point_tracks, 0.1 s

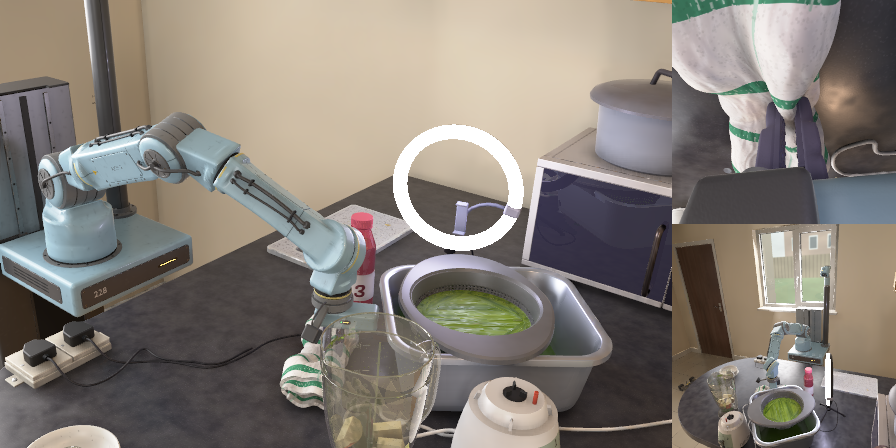R -9 215 1183, -3 91 41, 99 9 -11, 8. Camera 716, 3 -91 -41
0: (332.0, 286.7, 1.133)
1: (321.7, 346.3, 1.185)
2: (337.8, 348.1, 1.181)

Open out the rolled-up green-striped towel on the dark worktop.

0: (329.3, 269.0, 1.120)
1: (321.4, 330.3, 1.171)
2: (333.0, 331.5, 1.168)
